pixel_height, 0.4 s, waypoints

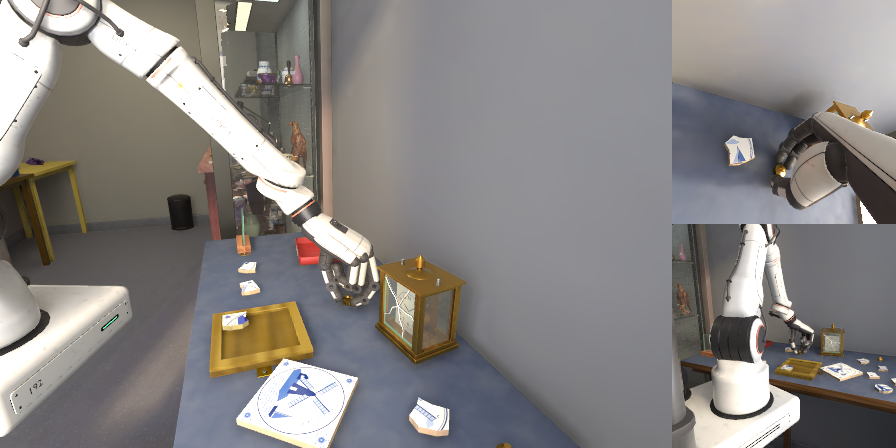R 22 378 688, -1 100 0, 97 1 -24, 20, tips 22 47 175, 33 90 177, 9 88 176, -14 57 90, -30 56 82. Base. Camera 398, 0 30 96, 100 1 0

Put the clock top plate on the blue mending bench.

R347284047500497500496t500500500i500499500m500500501r500501497l501500498
